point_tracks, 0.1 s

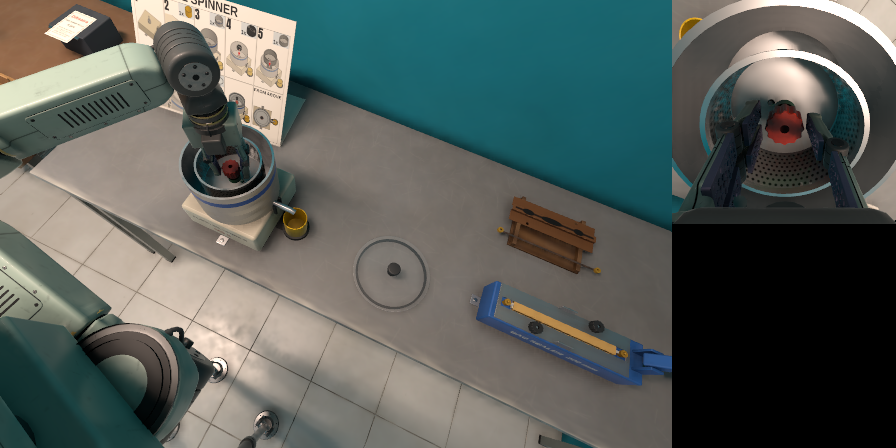R -215 -118 646, -7 41 91, -99 10 -12, 45. Base. Camera 726, 7 -41 -91
0: (213.0, 124.4, 0.537)
1: (245.8, 164.1, 0.650)
2: (213.2, 166.4, 0.642)
base: (0.000, 0.000, 0.000)

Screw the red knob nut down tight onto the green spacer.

0: (212.9, 124.5, 0.537)
1: (243.7, 158.1, 0.656)
2: (215.0, 172.8, 0.637)
